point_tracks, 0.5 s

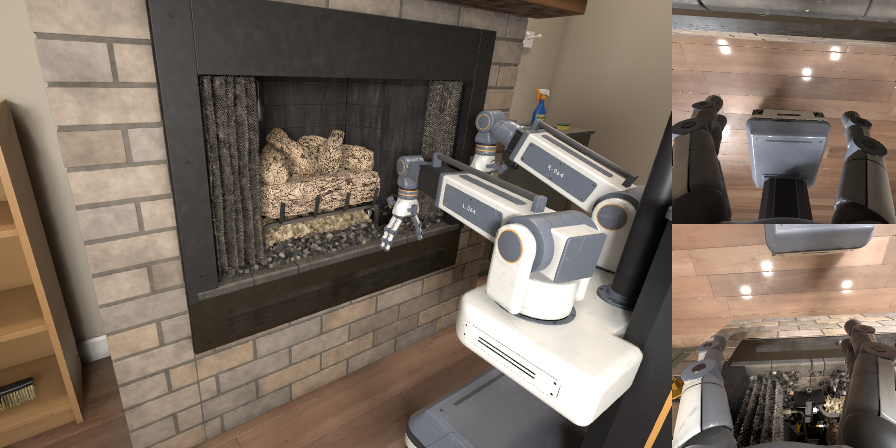R 451 -78 1207, -3 93 37, -84 18 -51, 126, tips 0 -75 146, 12 74 147, -12 74 147. L 217 54 1219, -3 93 37, 84 -18 52, 126, tips 0 75 145, 12 -74 147, -12 -74 147. Camera 1104, 3 -93 -37
0: (482.2, 161.8, 1.163)
1: (489.9, 195.5, 1.245)
2: (460.5, 202.2, 1.170)
3: (0.000, -0.075, 0.146)
4: (0.012, 0.074, 0.147)
5: (-0.012, 0.074, 0.147)
10: (405.6, 204.6, 1.175)
11: (418.2, 235.2, 1.257)
12: (384.5, 244.3, 1.182)
13: (0.000, 0.075, 0.145)
14: (0.012, -0.074, 0.147)
15: (-0.012, -0.074, 0.147)

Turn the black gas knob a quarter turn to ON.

0: (480.9, 167.9, 1.171)
1: (488.6, 201.0, 1.253)
2: (459.3, 208.0, 1.178)
10: (404.8, 210.3, 1.182)
11: (417.4, 240.3, 1.264)
12: (383.8, 249.8, 1.189)
